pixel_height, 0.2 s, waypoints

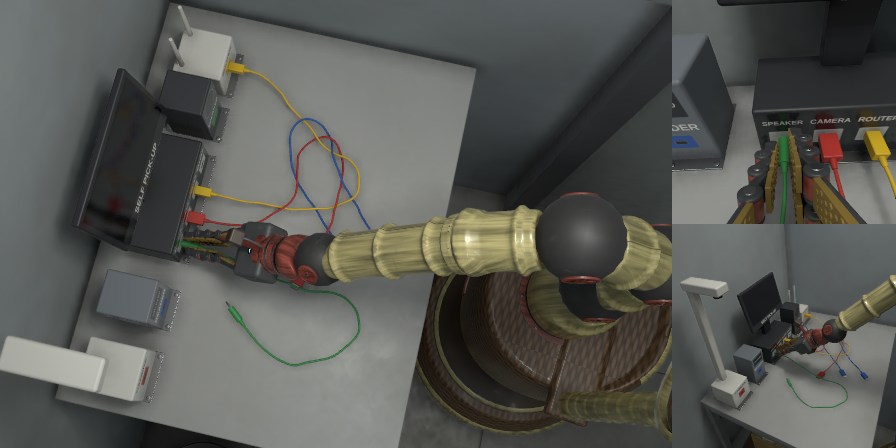R -235 1427 254, -78 59 18, 23 0 97, 10. Camera 1491, 0 98 20, 100 0 0

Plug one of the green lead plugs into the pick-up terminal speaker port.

R197244063501501500510
